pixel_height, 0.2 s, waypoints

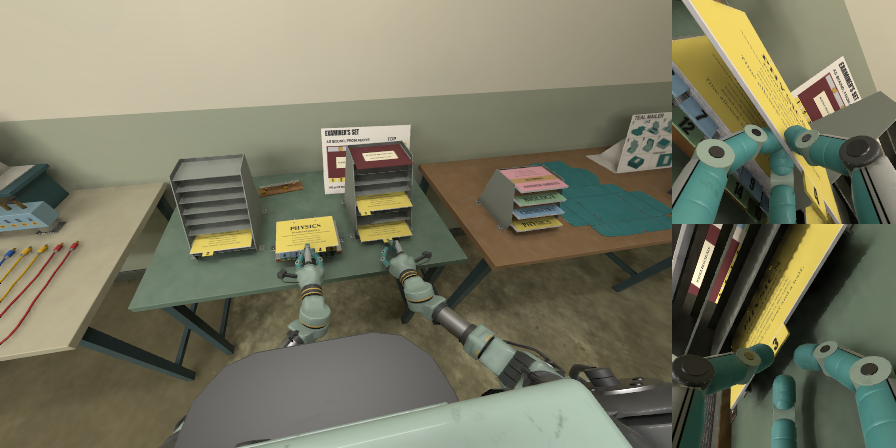R 209 684 515, -15 26 95, 4 97 -26, 18, tips 0 -17 146, 15 9 146, -15 9 147. L -95 608 450, -16 4 99, -1 -100 4, 0, tips 0 8 146, 5 -4 146, -5 -5 146. Base. Head -9 47. Camera 719, 0 73 68, 100 0 0

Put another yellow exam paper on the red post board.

R390246035500500500499t500500500i500500500m500500500 L307246110500500500543t500470478i466521465m534521464 B500500500
